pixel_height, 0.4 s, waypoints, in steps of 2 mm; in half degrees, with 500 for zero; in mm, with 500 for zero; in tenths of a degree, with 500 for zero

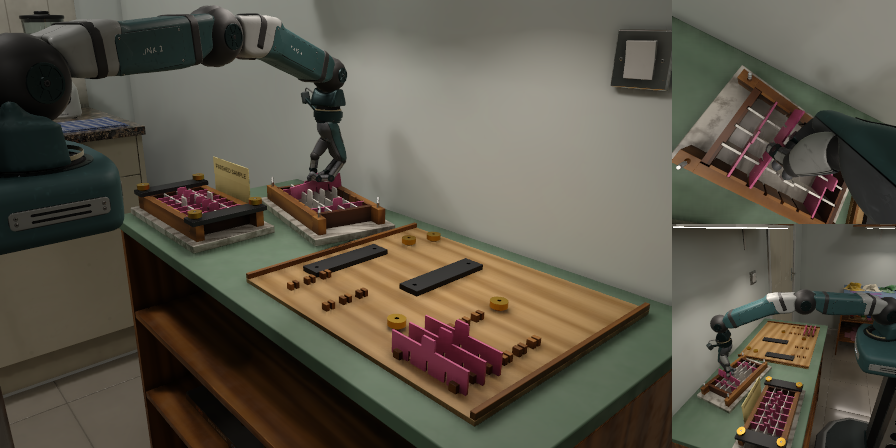R -60 346 1310, -60 77 -22, 74 64 20, 0, tips 36 58 116, 20 45 119, 5 40 110. Base. Camera 1254, 0 33 94, 100 1 0

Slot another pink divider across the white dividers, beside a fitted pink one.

R310171463500498500500t494502500i500499500m500500500 B500500500
